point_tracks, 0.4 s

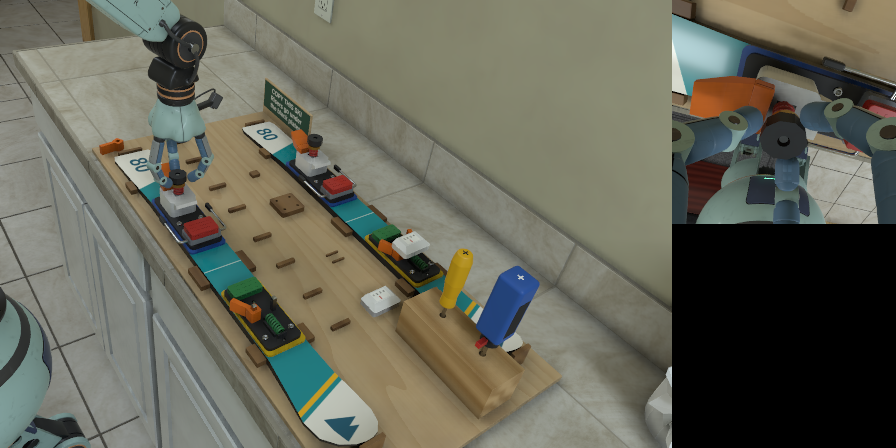R -281 -90 1087, -14 77 62, 41 62 -68, 34, tips 0 -25 146, 22 8 146, -21 15 147. Base. Camera 750, 13 -77 -62
0: (175.6, 112.9, 1.012)
1: (173.7, 164.2, 1.105)
2: (180.7, 181.1, 1.068)
3: (0.000, -0.025, 0.146)
4: (0.022, 0.008, 0.146)
5: (-0.021, 0.015, 0.147)
base: (0.000, 0.000, 0.000)

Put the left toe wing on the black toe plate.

0: (169.2, 91.2, 1.005)
1: (166.5, 144.5, 1.098)
2: (176.0, 161.2, 1.062)
3: (0.000, -0.026, 0.146)
4: (0.022, 0.013, 0.147)
5: (-0.022, 0.014, 0.147)
